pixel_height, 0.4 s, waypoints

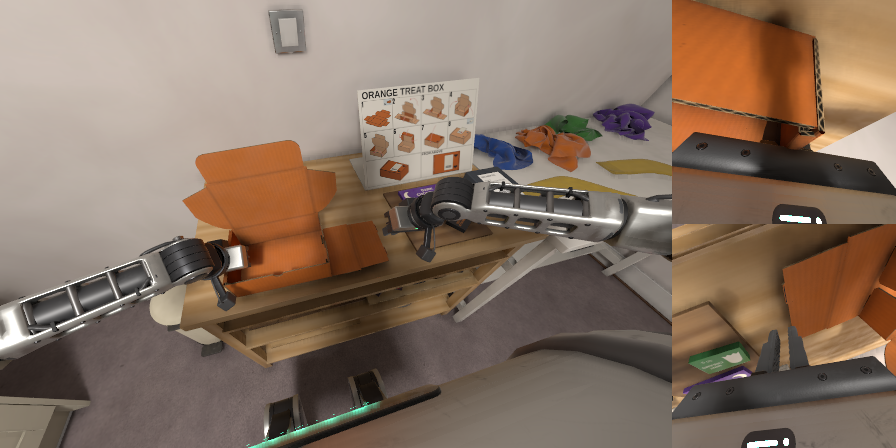R 141 454 360, -29 88 36, -94 -21 -25, 13. L -251 497 292, -5 87 50, -98 6 -21, 9. Base. Head -15 50. Camera 517, 0 76 64, 100 0 0

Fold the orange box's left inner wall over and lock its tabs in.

R387239020500500501500 L238264006501500501491 B500500500
